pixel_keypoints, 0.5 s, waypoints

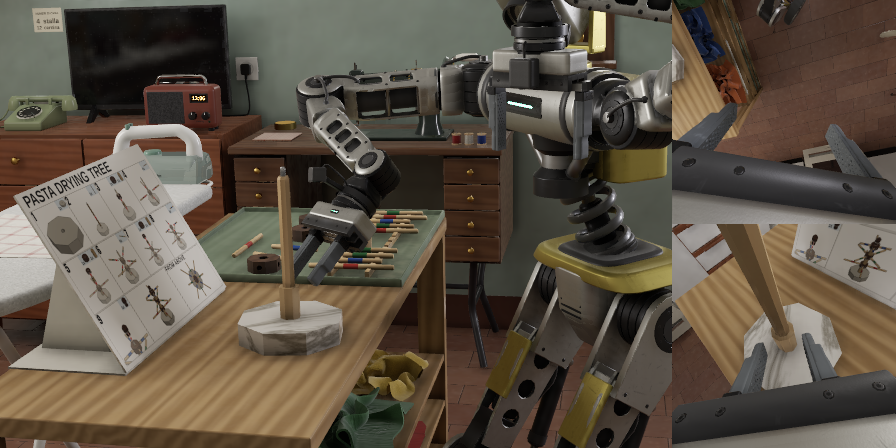R -48 77 1748, -55 77 -33, -65 -16 74, 44. L 259 -101 1428, 4 97 24, 74 14 -66, 110. Base. Camera 1391, -4 -97 -24

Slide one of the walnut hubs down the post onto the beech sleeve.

R495462528461561547452549553 L701240500 B500500500
